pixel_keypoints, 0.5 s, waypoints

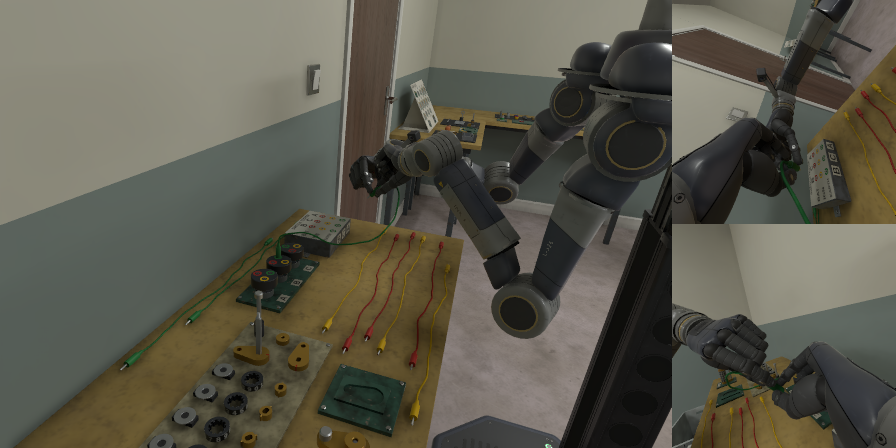R 85 -79 1031, 3 78 -63, -81 -35 -47, 1, tips 16 34 124, 17 55 126, 7 46 62, -10 43 56, -22 42 51. L 104 -87 1008, -54 52 66, -20 68 -71, 8, tips 15 -30 125, 16 -64 126, 7 -44 74, -10 -40 66, -22 -39 59. Base. Camera 1333, 6 -91 -40

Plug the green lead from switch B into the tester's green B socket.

R531396500537450498532447502t502512496i501489496m500500500r500499500l500500500 L579393500543446503545438497t500490500i501513500m500500499r500500500l500500500 B500500500
